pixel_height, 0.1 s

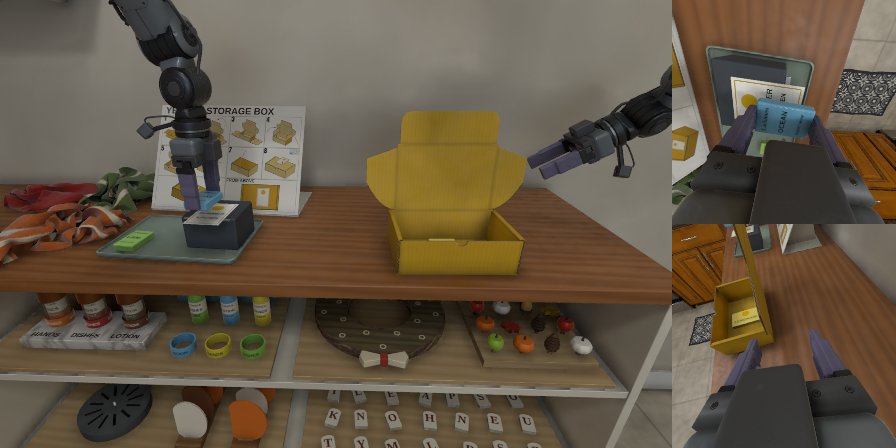R 446 217 777, -84 53 13, 14 -1 99, 70. L -272 253 700, -1 100 1, -17 1 -99, 75. Base. Camera 383, 0 41 91, 100 1 0

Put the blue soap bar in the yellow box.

R539165167 L231197129500498499498 B500500500
